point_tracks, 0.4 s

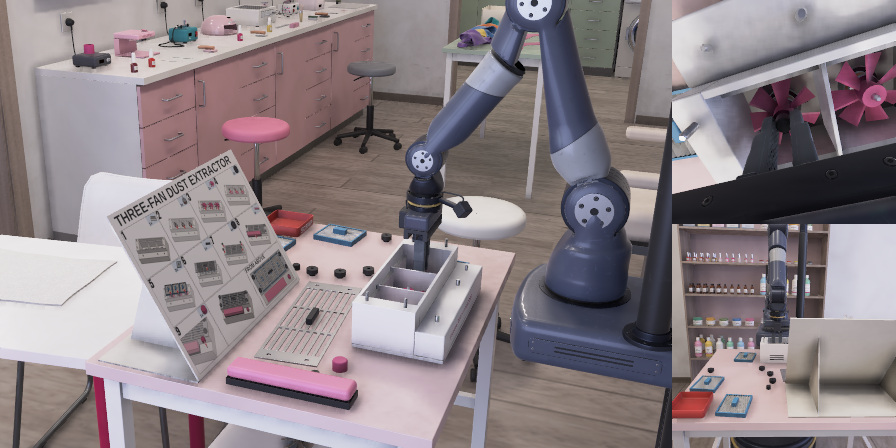R 166 81 1630, -1 93 36, -36 33 -87, 15. Base. Camera 718, 2 -94 -35
0: (423.2, 206.8, 1.587)
1: (422.4, 261.2, 1.645)
2: (417.6, 267.9, 1.615)
base: (0.000, 0.000, 0.000)

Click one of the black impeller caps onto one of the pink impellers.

0: (423.4, 205.6, 1.586)
1: (422.2, 260.8, 1.641)
2: (418.4, 266.0, 1.616)
